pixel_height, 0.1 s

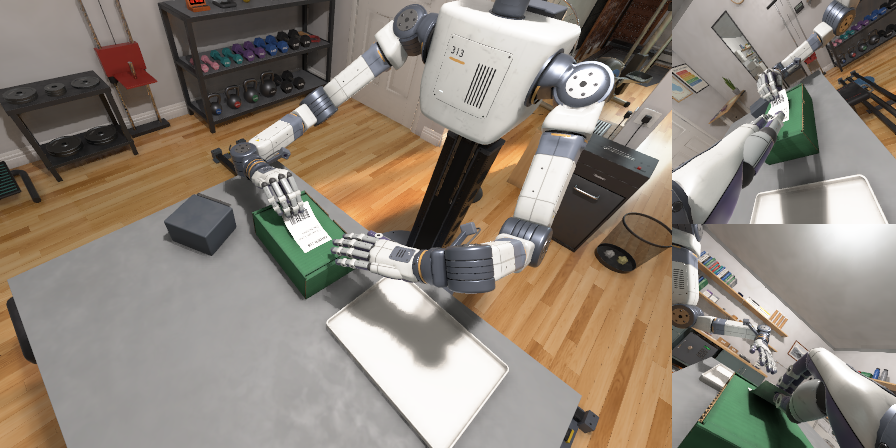R -52 538 540, 53 53 -66, 33 -85 -41, 0, tips 15 40 123, 21 51 125, 4 52 124, -12 48 121, -27 50 109. L 130 563 388, -16 97 16, 83 23 -51, 30, tips 55 -104 75, 27 -143 97, 4 -153 102, -17 -145 97, -40 -123 85. Base. Camera 655, 6 73 68, 100 -8 0

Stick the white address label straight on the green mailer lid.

R295211105500500500500t501506498i499494498m500496498r500500500l500500500 L376271092500500500501t501500500i500500500m500500500r500500500l500500500 B500500500
